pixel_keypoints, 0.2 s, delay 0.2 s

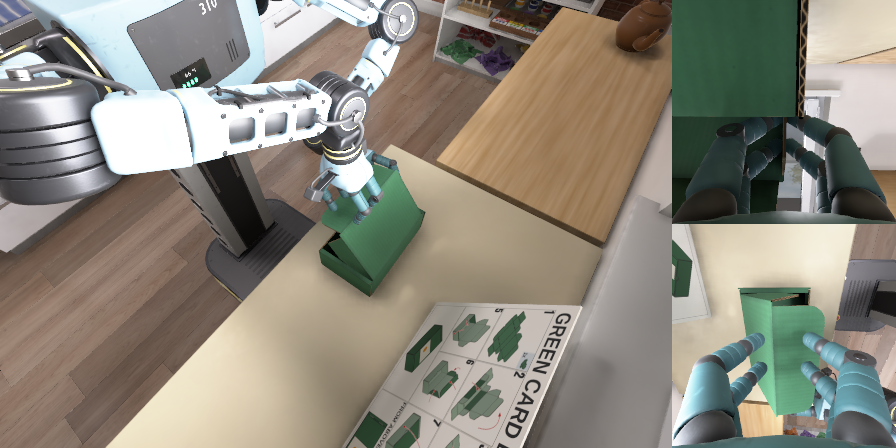R 27 -36 619, 12 56 82, -79 -44 42, 39, tips 19 -28 131, 19 28 131, -19 27 131, -19 -27 131. L 131 -80 741, 77 57 -28, 63 -68 37, 0, tips 19 8 130, 19 -6 130, -19 -7 129, -19 7 130. Base. Camera 1443, -5 -53 -85

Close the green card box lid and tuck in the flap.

R507410526526487521500466524t500500500i500500500m500500500r500500500 L515404501560440503554452500t500499500i500508496m500500500r500491496 B500500500
